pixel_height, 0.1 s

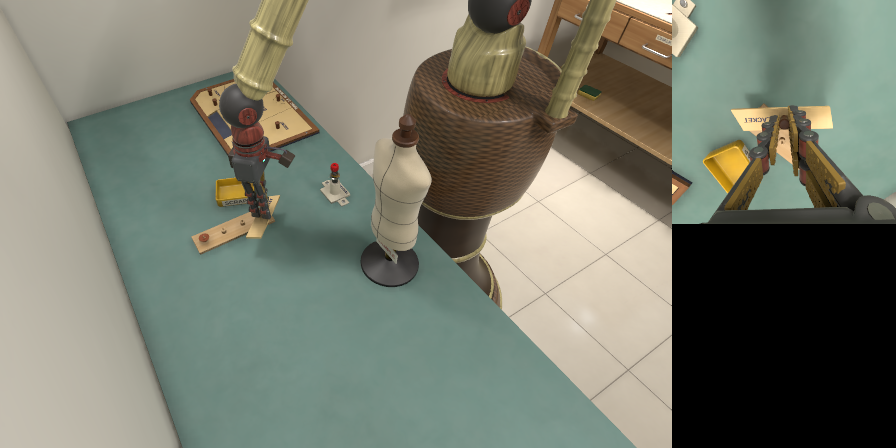R -184 765 724, 0 100 -1, -22 -1 -97, 12. Base. Camera 852, -1 75 66, 100 1 0

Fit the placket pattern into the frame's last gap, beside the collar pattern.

R251187087501478501495 B500500500
